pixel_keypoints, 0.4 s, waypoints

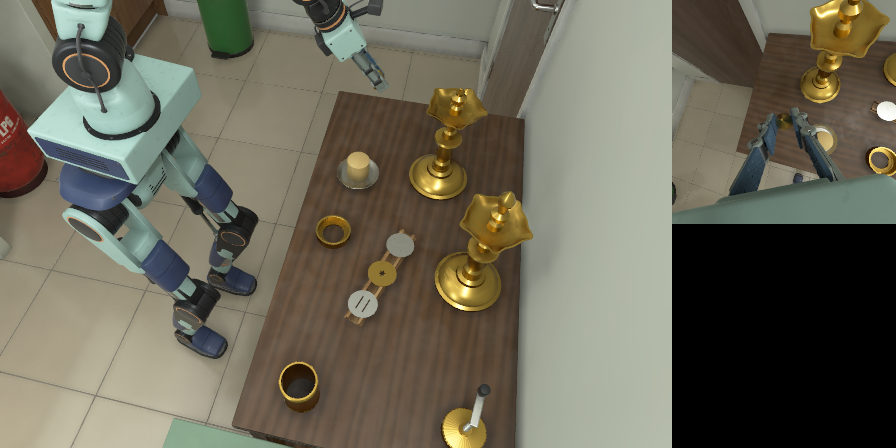R 88 -311 1044, 52 36 78, 22 82 -53, 25. Base. Camera 932, -1 -54 -84

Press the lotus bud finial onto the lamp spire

R553192406580253404582263415 B500500500
